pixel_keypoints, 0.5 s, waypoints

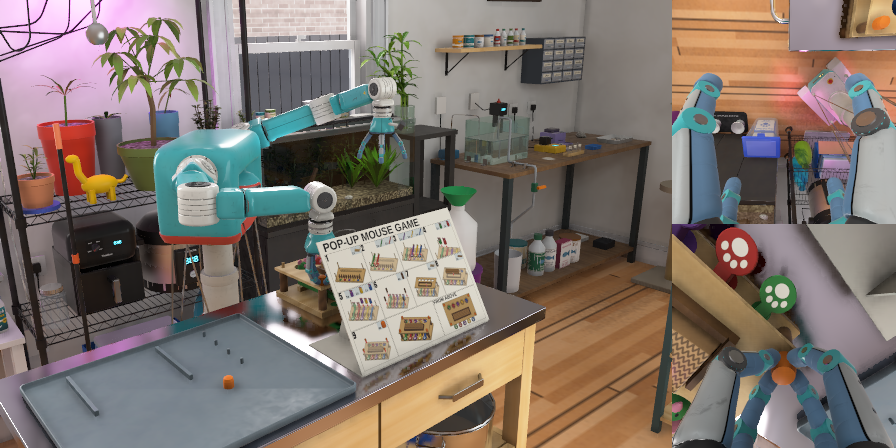R -34 139 1622, 3 96 29, -75 21 -62, 14, tips 0 -14 122, 13 0 122, 0 14 122, -14 0 122. L 149 -221 2072, 2 96 29, -10 29 -95, 126, tips 0 73 123, 73 0 123, 0 -73 123, -73 0 123. Base. Camera 1625, -2 -96 -29

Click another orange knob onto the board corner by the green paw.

R483512499492575501478583498t500497500i503500501m500503501r497500500 L545341500544404500545391500 B500500500
